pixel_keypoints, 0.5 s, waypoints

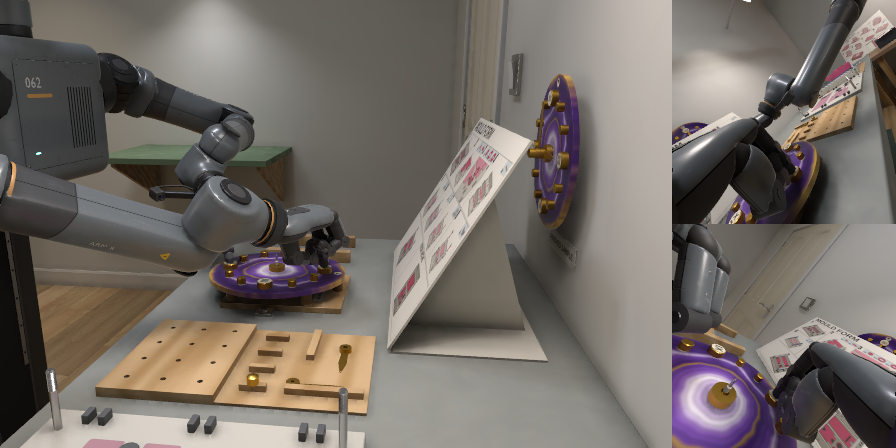R -17 58 851, 38 74 55, 62 -65 45, 0, tips 23 44 81, 24 48 124, 6 44 75, -13 40 67. L -166 49 885, 27 94 -22, -46 33 82, 0, tips 23 -44 81, 24 -48 124, 6 -44 75, -13 -40 67. Base. Camera 313, 0 -97 -25

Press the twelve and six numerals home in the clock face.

R457470502484565501492551501t500500500i500499500m500500500r500500500 L381453503395558504399553504t500500500i500502499m500500500r500500500
